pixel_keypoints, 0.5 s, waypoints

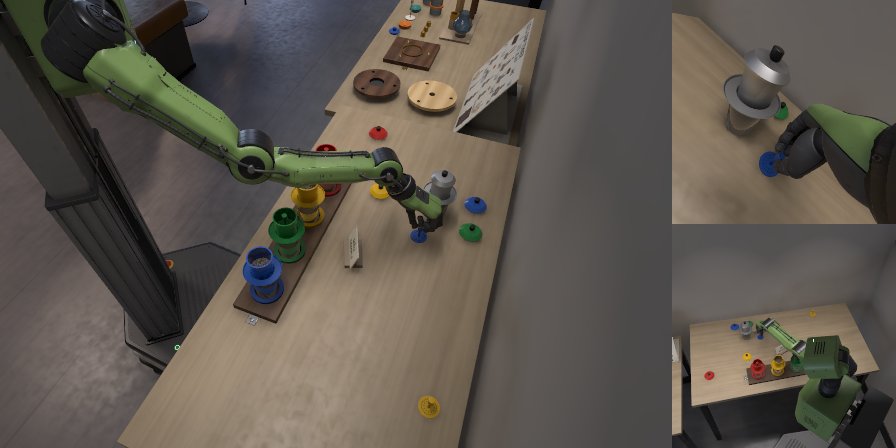R 213 2 1104, 0 64 77, 98 14 -12, 12, tips 15 34 125, 24 60 126, 7 61 126, -10 40 66. Base. Camera 900, 0 -64 -77

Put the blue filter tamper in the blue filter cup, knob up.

R591453502579501501587502502t501510497i500492498m499494498r500500499 B500500500
